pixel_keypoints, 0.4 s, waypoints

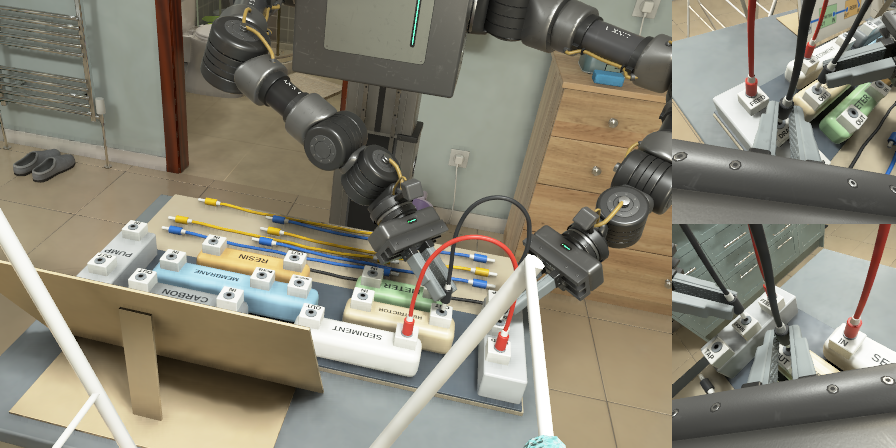R 155 95 881, 48 82 -30, -79 27 -55, 14. L 255 110 874, -81 58 -12, -46 -50 73, 14. Base. Camera 648, 9 -85 -53

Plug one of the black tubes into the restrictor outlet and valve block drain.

R561502505608599501598606510 L734547505668611500676624511
